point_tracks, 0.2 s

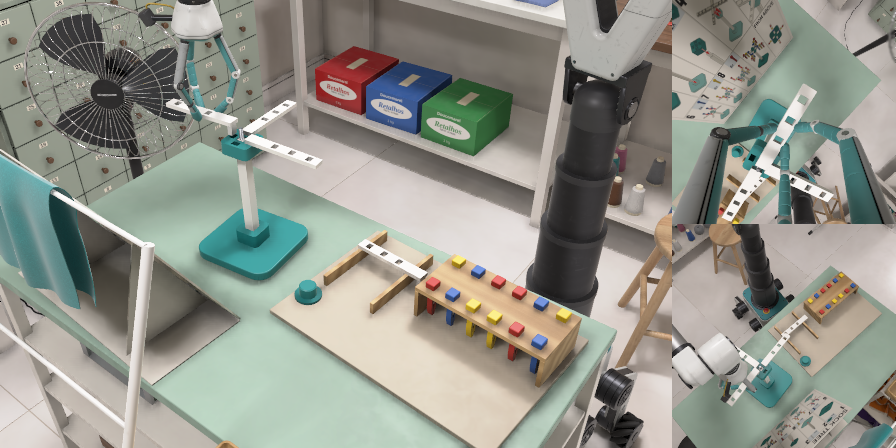R -236 -204 1303, -3 80 60, 51 -50 70, 27, tips 0 -17 200, 17 12 200, -18 12 199. Base. Camera 907, -2 -79 -61
0: (197.8, 46.2, 1.232)
1: (195.1, 114.7, 1.287)
2: (211.7, 104.5, 1.320)
3: (0.000, -0.017, 0.200)
4: (0.017, 0.012, 0.200)
5: (-0.018, 0.012, 0.199)
base: (0.000, 0.000, 0.000)

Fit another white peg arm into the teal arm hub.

0: (198.9, 49.7, 1.235)
1: (198.6, 116.3, 1.296)
2: (209.9, 109.2, 1.318)
3: (0.000, 0.002, 0.193)
4: (0.009, -0.003, 0.195)
5: (-0.009, -0.002, 0.195)
